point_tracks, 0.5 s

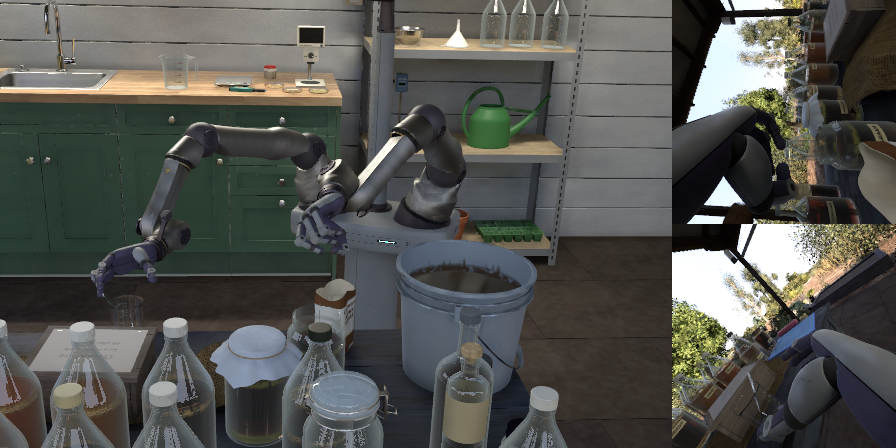R -475 126 1796, 24 50 -83, -97 5 -24, 98, tips 16 -6 137, 28 108 138, 6 109 137, -17 109 134. L -8 63 1578, 38 76 -53, 72 12 69, 2, tips 17 -34 113, 25 -69 114, 6 -36 99, -11 -31 88. Camera 856, 3 -94 -35
0: (124.5, 250.6, 1.896)
1: (151.9, 277.0, 1.811)
2: (98.3, 280.6, 1.782)
3: (0.016, -0.006, 0.137)
4: (0.028, 0.108, 0.138)
5: (0.006, 0.109, 0.137)
6: (-0.017, 0.109, 0.134)
10: (309.2, 209.3, 1.641)
11: (334.9, 255.1, 1.585)
12: (326.8, 254.1, 1.570)
13: (0.017, -0.034, 0.113)
14: (0.025, -0.069, 0.114)
15: (0.006, -0.036, 0.099)
16: (-0.011, -0.031, 0.088)

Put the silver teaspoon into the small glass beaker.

0: (124.6, 248.5, 1.900)
1: (152.2, 274.7, 1.815)
2: (98.7, 278.4, 1.786)
3: (0.016, -0.005, 0.137)
5: (0.005, 0.109, 0.137)
10: (309.1, 209.3, 1.641)
11: (334.9, 255.1, 1.585)
12: (326.8, 254.1, 1.570)
14: (0.024, -0.069, 0.114)
15: (0.005, -0.036, 0.098)
